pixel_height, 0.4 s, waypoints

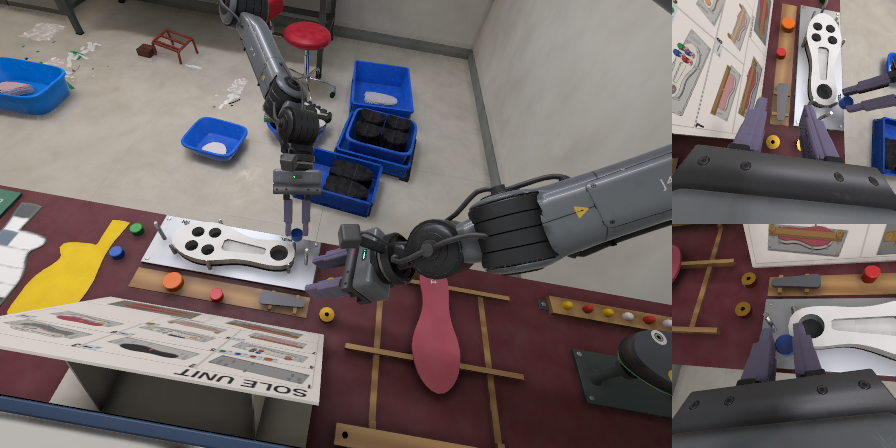R -22 566 386, 5 66 -75, -100 0 -6, 24. L 24 479 239, -68 72 14, 20 0 98, 40. Base. Camera 646, 8 81 58, 99 -10 0

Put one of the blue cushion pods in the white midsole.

R224232089500530500476 L319275167500500500500 B500500500
